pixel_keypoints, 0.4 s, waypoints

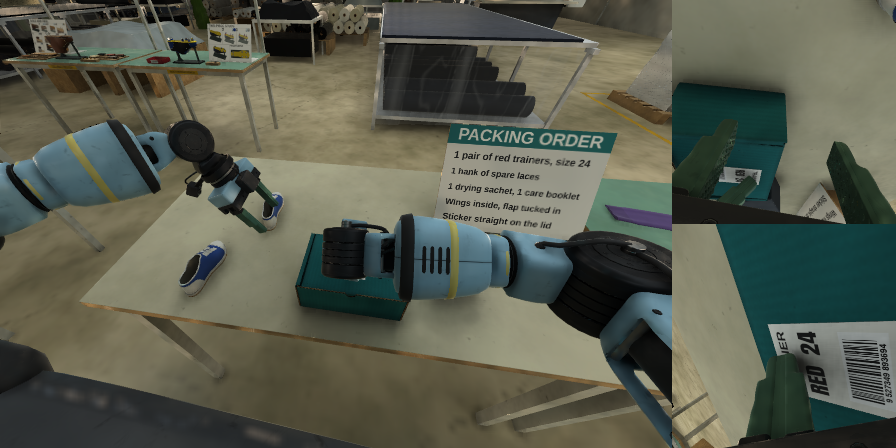R 43 55 567, 14 6 99, -15 99 -4, 0. L -161 -22 567, 48 60 64, 19 -78 59, 69. Base. Camera 544, 0 -71 -71

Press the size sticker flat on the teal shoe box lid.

R511548450517536461516549461 L391429500 B500500500
